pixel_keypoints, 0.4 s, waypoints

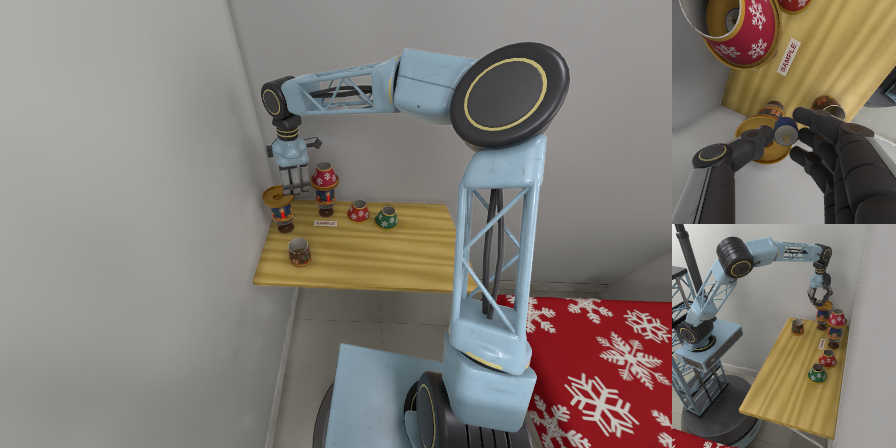R -146 -135 766, -6 65 76, 35 73 -59, 31, tips 0 -25 175, 30 19 177, 0 29 179, -30 20 177. Base. Head 10 48. Camera 724, 0 -67 -74

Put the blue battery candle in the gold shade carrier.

R434395530439434521441444533t500507498i500500500m500489497r500500499 B500500500
